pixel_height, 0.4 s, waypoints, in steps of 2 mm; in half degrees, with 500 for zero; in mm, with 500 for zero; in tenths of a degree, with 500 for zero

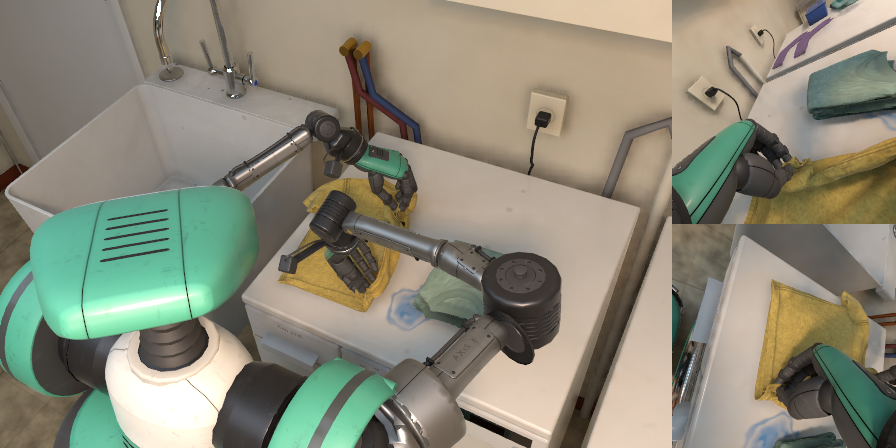R -39 946 758, 44 86 -25, -41 43 80, 0, tips 15 49 121, 22 58 125, 3 55 125, -13 52 122, -27 54 109. L 34 914 935, 12 99 -8, -99 12 3, 0, tips 15 -44 122, 20 -58 125, 3 -55 124, -13 -53 122, -28 -54 109. Base. Camera 1831, -6 71 70, 100 9 0

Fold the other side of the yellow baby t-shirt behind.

R356287442496498495501t504522487i498481492m501493497r500500500l500499500 L389205454500503496500t504475486i499518493m501506497r500500500l500500500 B500500500
